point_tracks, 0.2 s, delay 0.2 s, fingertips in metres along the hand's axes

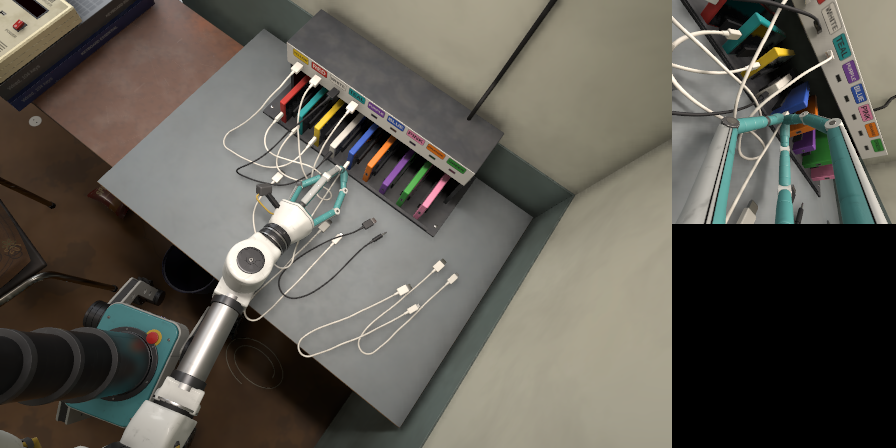R 8 -110 873, 56 -64 53, 81 28 -52, 0, tips 0 -6 199, 2 2 197, -6 5 200. Base. Camera 841, 8 -31 -95
0: (305.0, 205.7, 0.809)
1: (335.1, 169.8, 0.878)
2: (342.8, 171.8, 0.867)
3 thumb: (0.000, -0.006, 0.199)
4 index: (0.002, 0.002, 0.197)
5 middle: (-0.006, 0.005, 0.200)
base: (0.000, 0.000, 0.000)

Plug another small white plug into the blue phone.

0: (304.6, 206.3, 0.810)
1: (333.6, 170.2, 0.881)
2: (343.7, 172.8, 0.867)
3 thumb: (0.000, -0.013, 0.200)
4 index: (0.011, 0.006, 0.199)
5 middle: (-0.010, 0.006, 0.199)
